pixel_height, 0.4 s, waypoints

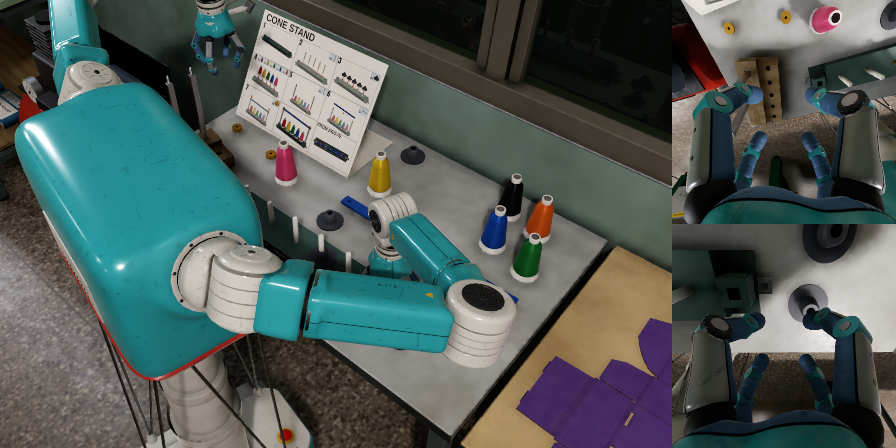R 91 1006 773, 0 100 -1, 6 -1 -100, 52, tips 0 -33 123, 33 0 123, 0 33 123, -32 0 123. L -267 791 1264, 0 100 0, 98 0 -22, 58, tips 0 35 123, 35 0 123, 0 -36 123, -36 0 123. Base. Camera 1116, -1 72 69, 100 1 0

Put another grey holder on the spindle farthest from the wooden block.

R403309093501500500499i501500500m500499500r500500500 L220060326500500500501t500501500i501500500m500500500r500500500 B500500500
